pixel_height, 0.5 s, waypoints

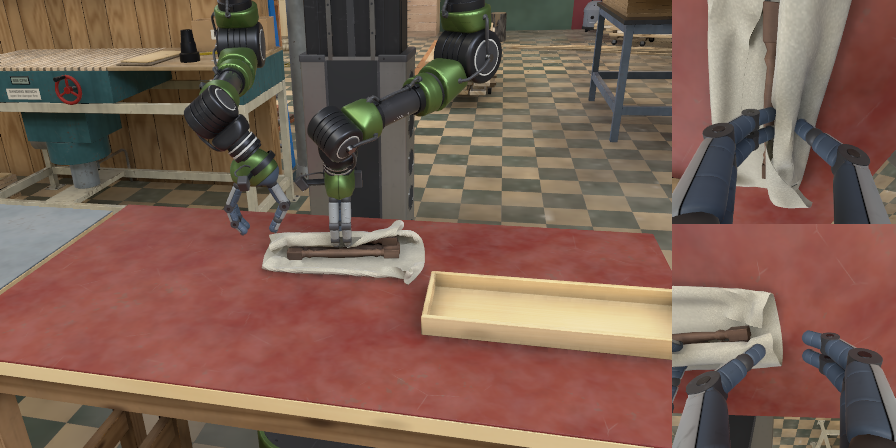R -174 486 1098, -3 100 0, -100 -3 5, 40, tips 0 -29 145, 12 28 146, -12 28 147. L -12 519 1104, 0 100 -2, 6 2 100, 18, tips 0 19 146, 12 -16 147, -12 -16 147. Base. Camera 559, -2 41 91, 100 5 0

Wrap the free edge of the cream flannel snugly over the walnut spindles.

R258224073500500500501t500500500i500500500m500500500 L342236037499500500485t500481493i500514495m500514495 B500500500
